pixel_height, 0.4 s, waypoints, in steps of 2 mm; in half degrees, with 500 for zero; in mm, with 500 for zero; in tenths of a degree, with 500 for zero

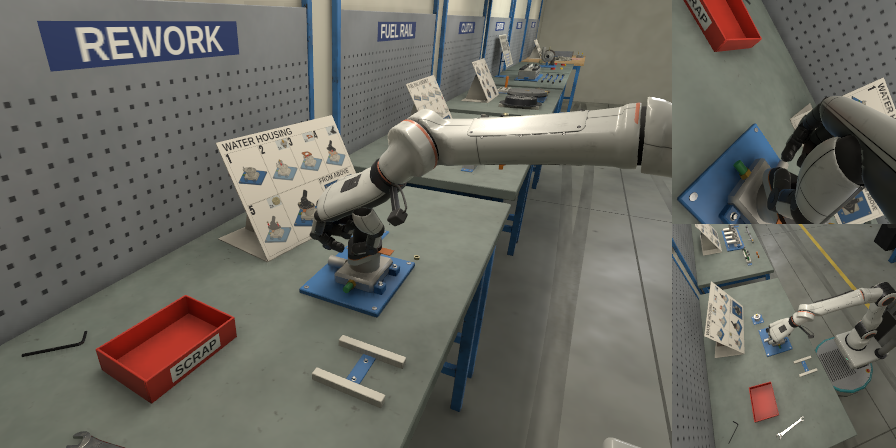R 26 417 756, 11 94 33, -95 1 31, 3, tips 25 49 154, 26 85 157, 9 61 106, -14 57 94, -30 55 85. Base. Camera 1396, 0 43 90, 100 0 0

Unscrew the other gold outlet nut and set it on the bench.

R355246489500500500501t499499501i499500500m500500500r500500499l500500500 B500500501
